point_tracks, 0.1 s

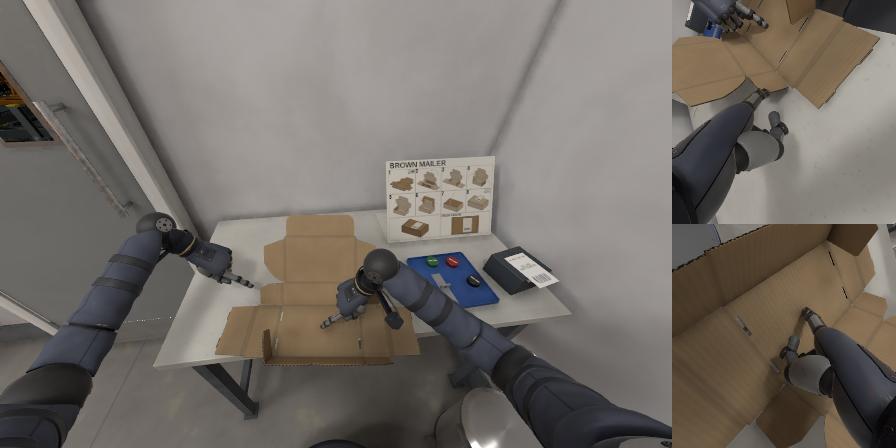R 67 238 622, 33 50 80, -91 41 12, 0, tips 31 83 87, 28 150 87, 6 40 64, -10 38 58, -21 38 55. L -336 157 659, -13 58 80, -97 -22 0, 0, tips 31 -83 87, 27 -143 97, 6 -40 64, -9 -38 59, -21 -37 54. Base. Camera 1382, 0 -77 -64
0: (346.4, 298.9, 0.526)
1: (362.3, 307.5, 0.621)
2: (355.7, 310.1, 0.624)
3: (0.031, 0.083, 0.087)
4: (0.028, 0.150, 0.087)
5: (0.006, 0.040, 0.064)
6: (-0.010, 0.038, 0.058)
7: (-0.021, 0.038, 0.055)
10: (207.7, 257.8, 0.562)
11: (217.5, 275.8, 0.659)
12: (224.1, 277.3, 0.659)
13: (0.031, -0.083, 0.087)
14: (0.027, -0.143, 0.097)
15: (0.006, -0.040, 0.064)
16: (-0.009, -0.038, 0.059)
17: (-0.021, -0.037, 0.054)
base: (0.000, 0.000, 0.000)

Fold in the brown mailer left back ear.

0: (346.0, 301.3, 0.530)
1: (363.5, 308.6, 0.625)
2: (357.1, 311.3, 0.627)
4: (0.032, 0.141, 0.098)
6: (-0.010, 0.038, 0.059)
7: (-0.021, 0.038, 0.054)
10: (222.7, 258.7, 0.598)
11: (230.7, 274.5, 0.697)
12: (236.8, 276.3, 0.696)
13: (0.032, -0.083, 0.087)
16: (-0.010, -0.038, 0.059)
17: (-0.020, -0.038, 0.054)
